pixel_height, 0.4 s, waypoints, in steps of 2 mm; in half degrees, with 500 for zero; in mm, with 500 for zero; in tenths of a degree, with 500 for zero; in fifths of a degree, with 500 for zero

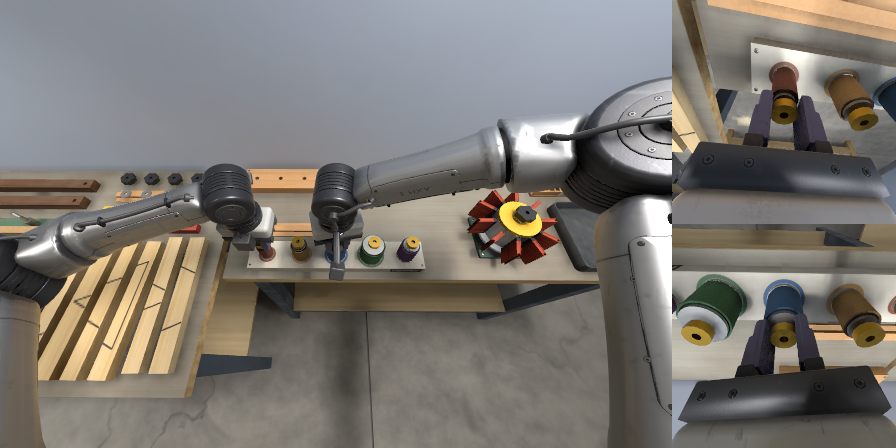R 1 487 229, 0 100 0, -98 0 -19, 25. L -169 488 230, 0 100 0, 100 0 -3, 26. Base. Head 0 61. Camera 1449, 0 87 49, 100 0 0

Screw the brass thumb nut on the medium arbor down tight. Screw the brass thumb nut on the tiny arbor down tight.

R335241481500611500495 L258241481499611500494 B500500500
